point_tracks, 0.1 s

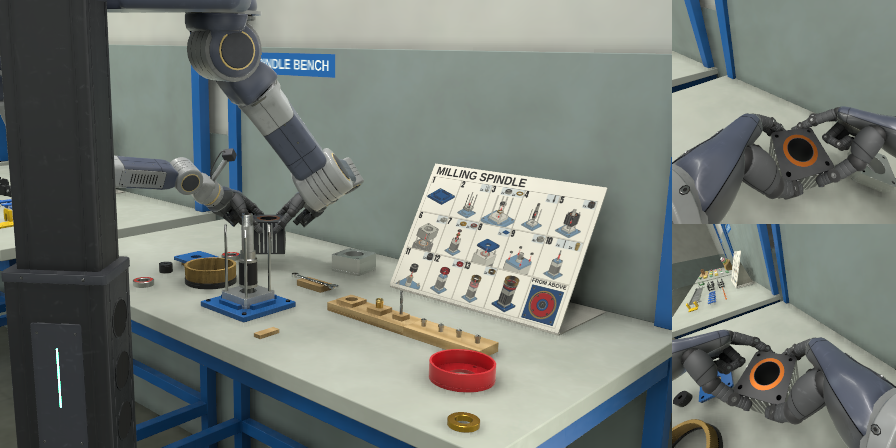R -139 0 1923, -71 69 15, -2 -22 98, 76, tips 14 4 125, 23 97 127, 6 93 125, -10 42 56, -22 41 51. L -186 0 1922, 70 69 18, 3 22 -97, 74, tips 14 -4 125, 24 -92 126, 6 -92 125, -10 -42 56, -22 -42 51. Base. Camera 1382, 1 -98 -22
0: (312.5, 188.8, 1.905)
1: (276.4, 227.7, 1.876)
2: (278.6, 218.9, 1.970)
3: (0.014, 0.004, 0.125)
4: (0.023, 0.097, 0.127)
5: (0.006, 0.093, 0.125)
6: (-0.010, 0.042, 0.056)
7: (-0.022, 0.041, 0.051)
10: (222.1, 188.3, 1.901)
11: (256.8, 227.3, 1.876)
12: (259.4, 218.7, 1.968)
13: (0.014, -0.004, 0.125)
14: (0.024, -0.092, 0.126)
15: (0.006, -0.092, 0.125)
16: (-0.010, -0.042, 0.056)
17: (-0.022, -0.042, 0.051)
base: (0.000, 0.000, 0.000)

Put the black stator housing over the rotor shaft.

0: (313.2, 174.2, 1.897)
1: (277.0, 212.4, 1.876)
2: (278.8, 205.5, 1.954)
3: (0.018, 0.048, 0.117)
4: (0.023, 0.082, 0.129)
5: (0.006, 0.069, 0.122)
6: (-0.010, 0.042, 0.057)
7: (-0.021, 0.042, 0.051)
10: (221.4, 173.7, 1.892)
11: (256.4, 212.1, 1.874)
12: (258.9, 205.2, 1.952)
13: (0.018, -0.044, 0.118)
14: (0.022, -0.071, 0.125)
15: (0.006, -0.069, 0.121)
16: (-0.010, -0.043, 0.056)
17: (-0.021, -0.041, 0.052)
